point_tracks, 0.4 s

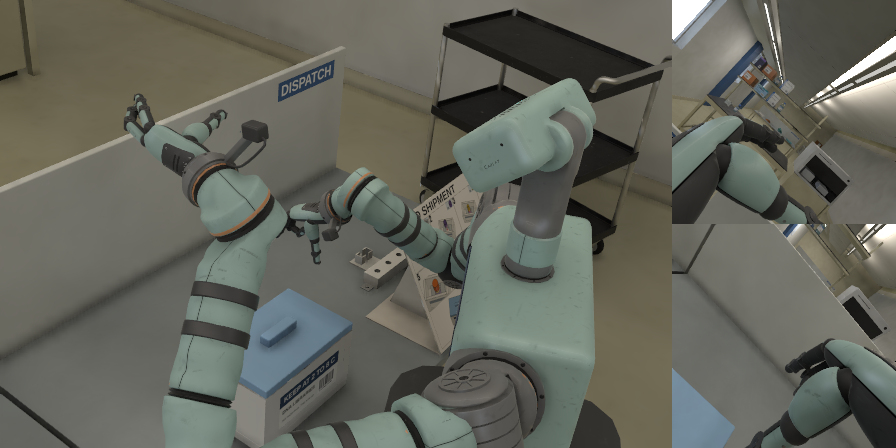R -74 40 1597, -21 77 60, -78 -50 37, 59, tips 13 -11 103, 13 86 105, 5 37 63. L -190 -138 1035, 1 -61 79, 99 14 9, 81, tips 13 10 103, 18 -89 104, 3 -89 105. Base. Camera 2036, 7 -84 -54
0: (307.7, 193.9, 1.524)
1: (311.7, 255.6, 1.582)
2: (279.2, 233.9, 1.611)
3: (0.013, -0.011, 0.103)
4: (0.013, 0.086, 0.105)
5: (0.005, 0.037, 0.063)
10: (161.4, 163.8, 0.940)
11: (219.9, 115.3, 1.040)
12: (136.5, 102.8, 1.030)
13: (0.013, 0.010, 0.103)
14: (0.018, -0.089, 0.104)
15: (0.003, -0.089, 0.105)
base: (0.000, 0.000, 0.000)

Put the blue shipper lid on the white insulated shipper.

0: (309.5, 188.5, 1.534)
1: (313.5, 249.9, 1.593)
2: (281.2, 228.2, 1.622)
4: (0.013, 0.089, 0.104)
5: (0.006, 0.037, 0.062)
10: (160.5, 164.5, 0.939)
11: (219.1, 115.9, 1.039)
12: (135.7, 103.4, 1.030)
